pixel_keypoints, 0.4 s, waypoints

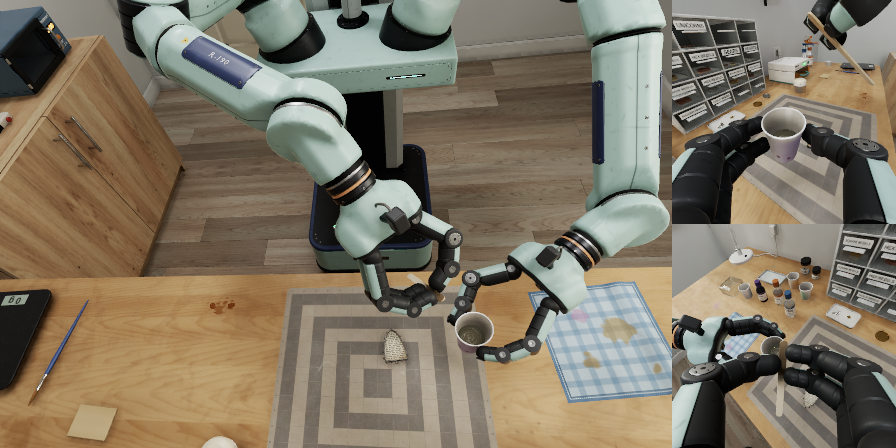R 131 95 532, 59 76 26, -78 63 -7, 3, tips 0 -15 158, 15 11 159, -15 11 159. L 212 165 596, -75 65 9, -51 -66 55, 41, tips 0 33 176, 15 -31 178, -15 -30 178. Camera 744, -14 -57 -81

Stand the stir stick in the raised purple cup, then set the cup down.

R569519468638605442631621436t500501499i500499500m500499500 L699585500624639498650683502t500498500i500502500m500501500
